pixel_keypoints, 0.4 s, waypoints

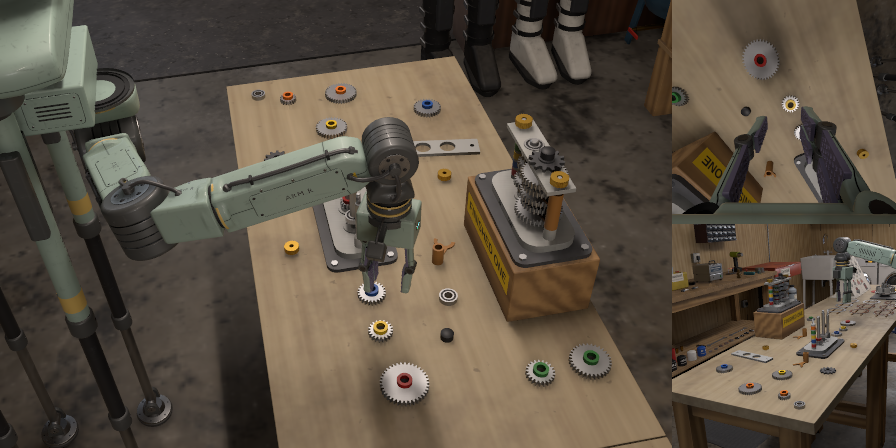R 81 82 1241, 4 73 68, -95 -18 24, 42. Base. Camera 1054, -4 -74 -68

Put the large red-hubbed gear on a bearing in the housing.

R568628494586713493547698495 B500500500
